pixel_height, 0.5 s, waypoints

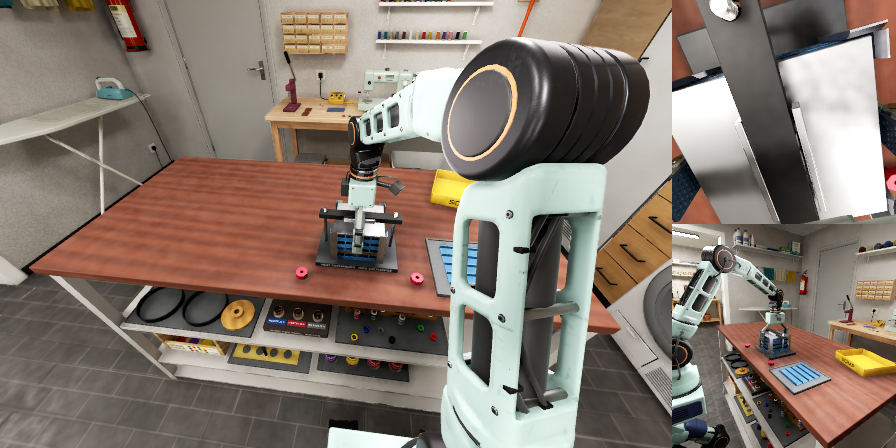R 63 462 511, 0 100 0, -12 0 -99, 138. Base. Head 6 40. Camera 520, 0 64 77, 100 0 0

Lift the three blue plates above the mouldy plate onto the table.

R358232058500500500482 B500500500 E499500
